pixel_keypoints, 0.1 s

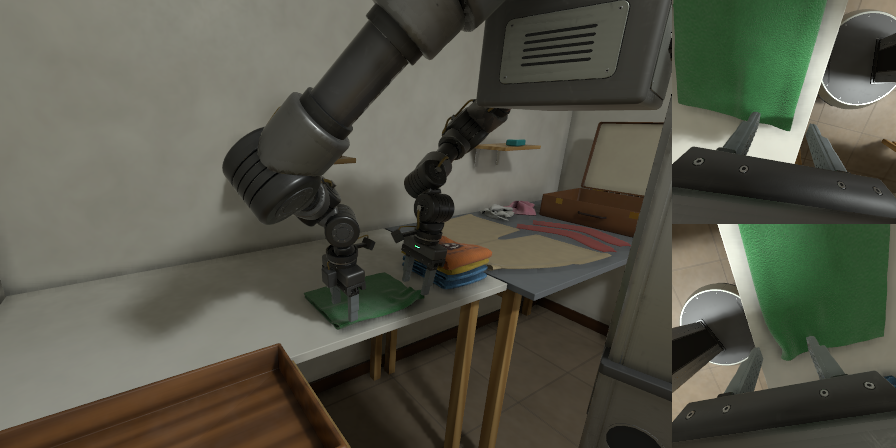R 209 156 916, -14 94 31, -50 -34 80, 62. L 19 192 806, 5 91 42, 50 34 -80, 65. Base. Camera 1234, 0 -96 -29

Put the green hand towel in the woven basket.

R584514505588589503562567503 L508545496521627500498600493 B500500500
